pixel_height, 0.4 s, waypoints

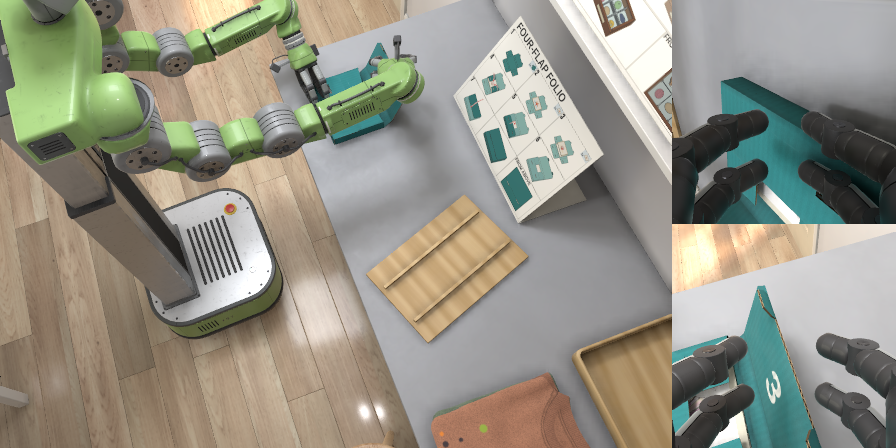R 55 1392 1066, -7 68 73, 100 4 6, 43, tips 18 -30 146, 18 28 147, -18 29 147, -18 -29 147. L -148 1485 1039, 35 69 -63, -30 72 62, 20, tips 18 18 146, 18 -18 147, -18 -18 146, -18 18 147. Base. Camera 1538, -6 91 40, 100 7 0

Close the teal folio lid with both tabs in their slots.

R378074125501487505503t500499500i500502500m500502500r500497500 L317098044498500502501t500500500i500500499m500500500r500521503 B500500500
